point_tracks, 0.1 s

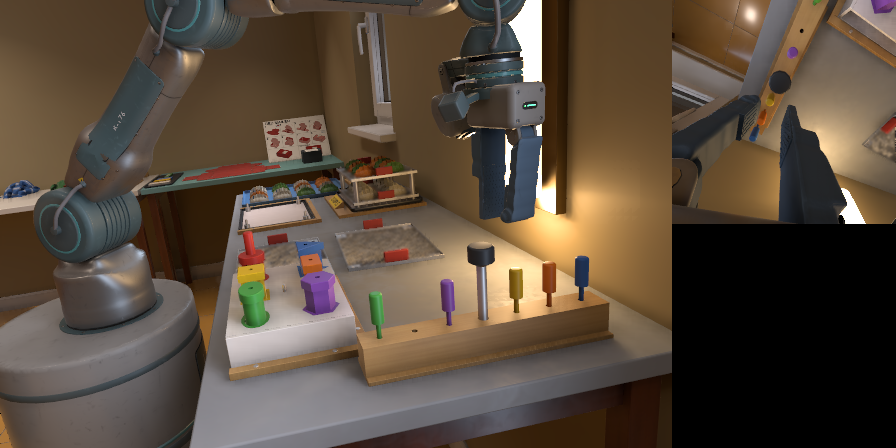R 197 -19 586, 10 96 27, -32 -22 92, 30. Base. Camera 336, -11 -96 -26
0: (493.2, 108.6, 0.553)
1: (507.5, 211.9, 0.562)
2: (481.7, 204.0, 0.609)
base: (0.000, 0.000, 0.000)

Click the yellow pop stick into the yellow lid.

0: (504.9, 131.0, 0.554)
1: (520.8, 233.7, 0.563)
2: (493.9, 224.4, 0.609)
